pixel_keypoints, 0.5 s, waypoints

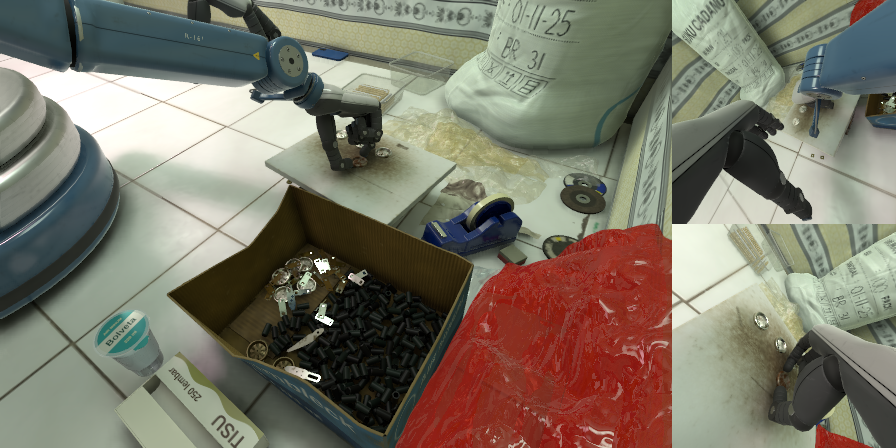R 52 -136 810, 33 82 47, 68 -55 49, 18, tips 25 38 155, 25 91 157, 9 64 89, -15 61 80, -31 59 72. L -203 -315 748, 3 71 70, -97 20 -16, 136, tips 21 15 175, 30 -148 177, 6 -149 178, -18 -150 173, -40 -147 146. Camera 578, -3 -72 -70

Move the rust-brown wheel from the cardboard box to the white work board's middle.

R505330500516415498529401502t500494501i500505500m500500500r500501500l501500500 L386169500
